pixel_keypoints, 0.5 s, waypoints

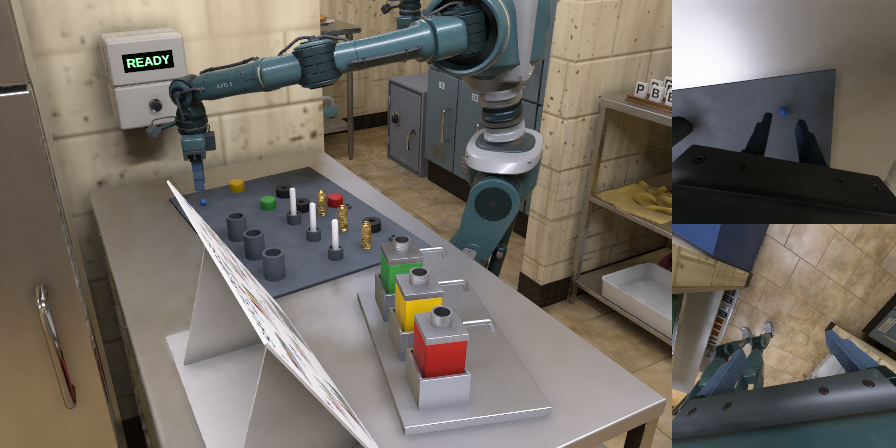R 228 -534 1915, 2 89 45, 37 -42 82, 110. L -310 -96 1382, 2 89 45, -17 -44 88, 33. Base. Camera 1475, -2 -89 -45

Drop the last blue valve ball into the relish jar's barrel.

R572187500 L361389515 B500500500
